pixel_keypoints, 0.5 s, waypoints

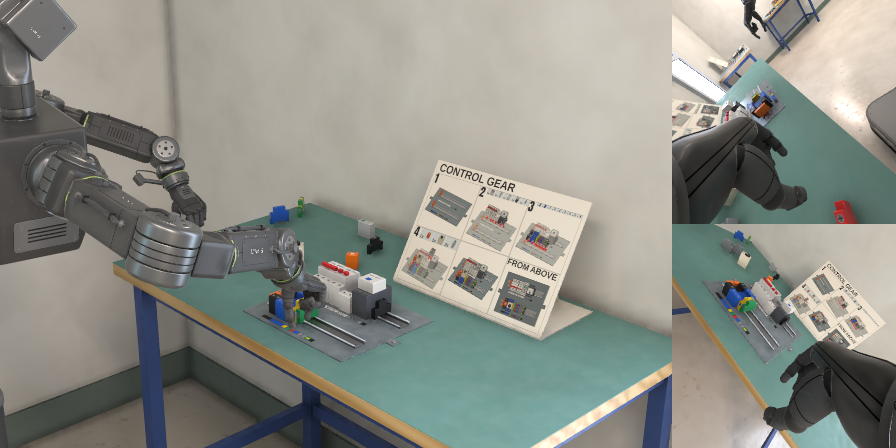R -66 173 1870, 0 93 36, 54 -30 78, 21, tips 12 16 104, 12 62 105, 5 37 62, -9 34 56, -18 33 50. L -348 27 2400, 0 93 36, -67 -27 69, 27, tips 13 -12 105, 13 -66 106, 5 -37 62, -8 -34 55, -18 -33 50. Base. Camera 973, -1 -94 -35

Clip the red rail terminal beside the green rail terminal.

R462549500456647499471633501t500500500i500500500m500500500r500500500l500500500 L332457522332525521338533521t500500500m500500500r500500500l500500499 B500500500
